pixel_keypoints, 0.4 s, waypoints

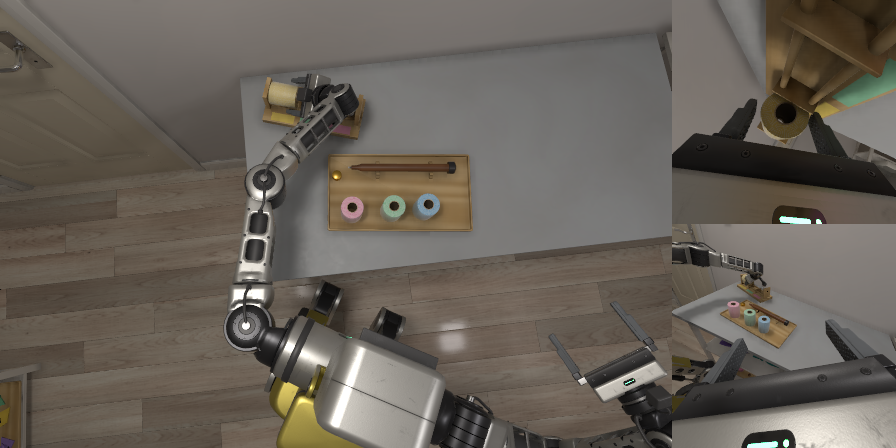R 461 186 742, -42 -80 43, 76 -57 -30, 110. L -117 -353 1111, -65 -26 71, -19 96 18, 73. Base. Camera 1905, -1 -16 -99

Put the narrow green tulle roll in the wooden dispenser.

L481309431451333440456278437 B500500500
